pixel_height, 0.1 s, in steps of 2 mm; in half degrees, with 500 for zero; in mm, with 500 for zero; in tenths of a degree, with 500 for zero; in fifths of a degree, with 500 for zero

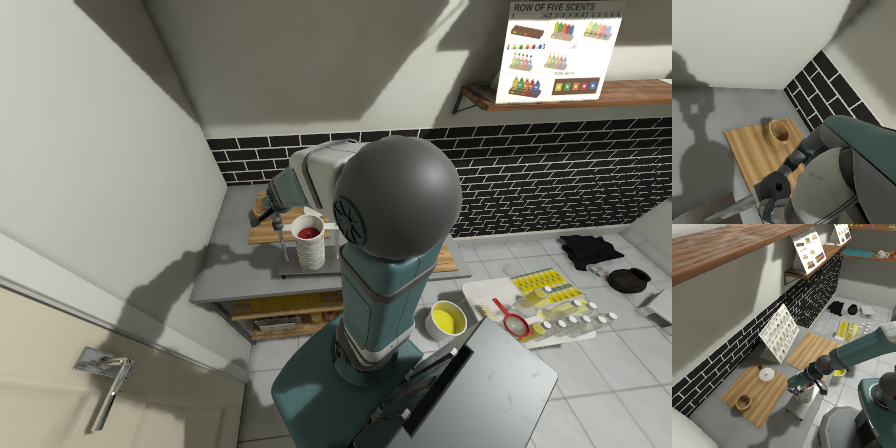R -188 534 472, 0 100 0, -55 0 84, 15, tips 15 26 124, 15 66 125, 7 45 69. Base. Head -39 49. Camera 1598, 0 75 66, 100 0 0

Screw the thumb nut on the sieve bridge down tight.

R276222533500500500505t502495500i499505500m500500499 B500500500
